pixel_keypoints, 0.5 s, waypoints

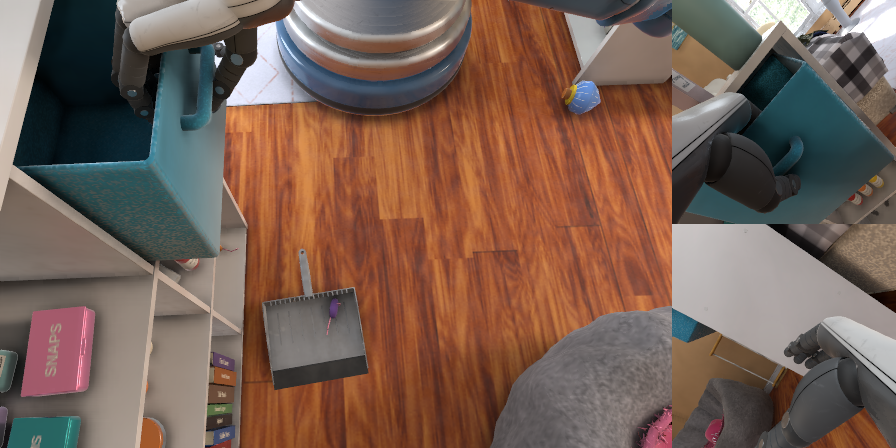R -292 -334 1009, 81 50 -30, -57 79 -24, 136, tips 21 -15 175, 30 148 177, 6 149 178, -18 150 173, -40 147 146. L -161 -148 496, -26 50 83, 96 18 19, 19, tips 21 -46 176, 30 -88 177, 6 -85 177, -18 -83 172, -38 -87 155. Camera 1195, 0 -37 -93

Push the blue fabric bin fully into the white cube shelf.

R334250500393244500349317500 L351146483396307495322286486t500520501i500479501m500478501r500476501l499476500
